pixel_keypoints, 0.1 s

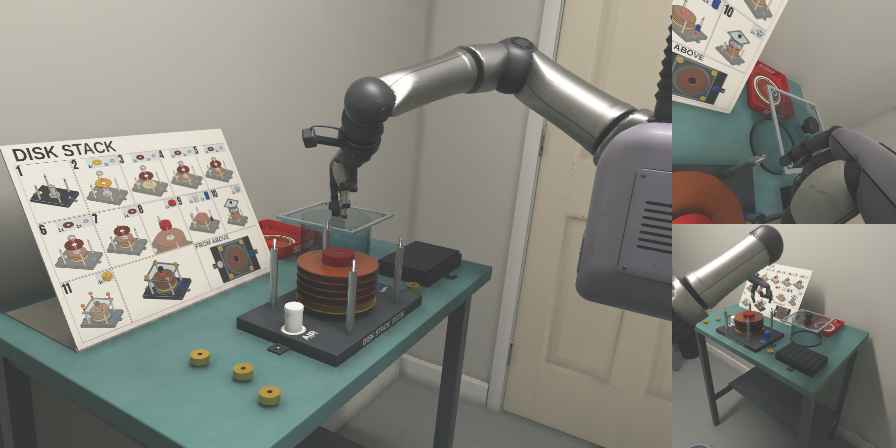R 6 -29 907, -5 96 26, -20 -27 94, 36, tips 12 6 104, 13 72 106, 5 37 62, -8 34 55. Base. Camera 388, 5 -96 -27

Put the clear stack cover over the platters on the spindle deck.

R507356580508462581497452574t500500500i500500500m500500500r500500500 B500500500
